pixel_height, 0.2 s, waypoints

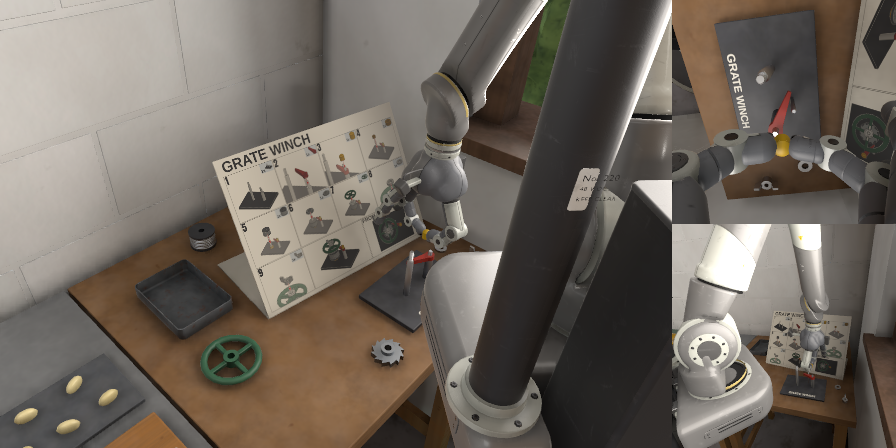R 181 610 783, -4 100 -4, -61 0 79, 9, tips 0 -18 157, 30 97 176, 0 14 159, -30 108 170. Base. Camera 726, 1 60 80, 100 -2 0

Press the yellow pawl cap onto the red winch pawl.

R427237110500496500491t500513493i500500500m500479487r500500500 B500500500
